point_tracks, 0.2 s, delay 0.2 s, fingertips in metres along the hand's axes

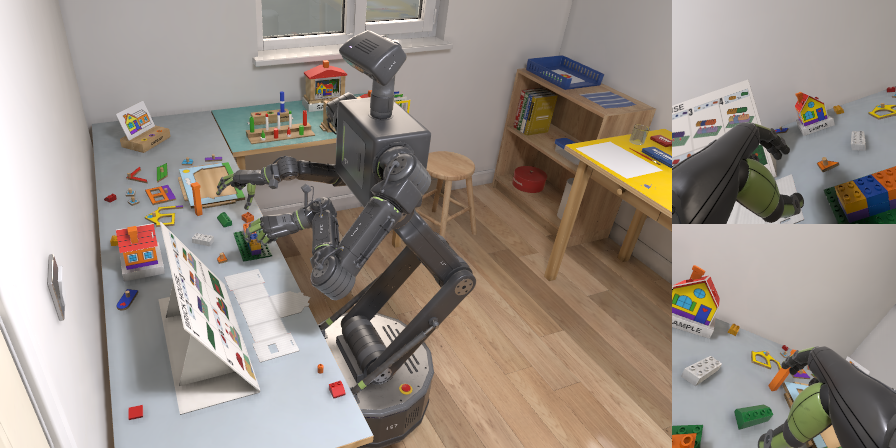R -350 -87 1911, -52 73 45, -85 -50 -18, 90, tips 15 -6 124, 24 99 125, 6 99 125, -10 40 66, -21 39 59. L -232 44 1695, -56 57 60, 79 16 59, 54, tips 15 -12 124, 23 -81 126, 7 -81 125, -10 -40 66, -22 -39 59. Base. Camera 1109, 3 -83 -56
0: (248.3, 170.6, 1.857)
1: (246.5, 205.7, 1.921)
2: (218.2, 189.4, 1.901)
3 thumb: (0.015, -0.006, 0.124)
4 index: (0.024, 0.099, 0.125)
5 middle: (0.006, 0.099, 0.125)
6 ring: (-0.010, 0.040, 0.066)
7 little: (-0.021, 0.039, 0.059)
10: (278.2, 214.4, 1.623)
11: (268.8, 239.2, 1.717)
12: (247.5, 235.5, 1.673)
13 thumb: (0.015, -0.012, 0.124)
14 index: (0.023, -0.081, 0.126)
15 middle: (0.007, -0.081, 0.125)
16 ring: (-0.010, -0.040, 0.066)
17 little: (-0.022, -0.039, 0.059)
base: (0.000, 0.000, 0.000)

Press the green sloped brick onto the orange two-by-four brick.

0: (240.1, 170.5, 1.855)
1: (242.9, 207.3, 1.909)
2: (216.2, 191.2, 1.922)
6 ring: (-0.010, 0.040, 0.065)
7 little: (-0.021, 0.039, 0.060)
10: (278.8, 215.0, 1.622)
11: (268.8, 239.5, 1.716)
12: (247.7, 235.7, 1.672)
13 thumb: (0.016, -0.012, 0.124)
14 index: (0.023, -0.082, 0.125)
15 middle: (0.007, -0.082, 0.125)
17 little: (-0.021, -0.039, 0.059)
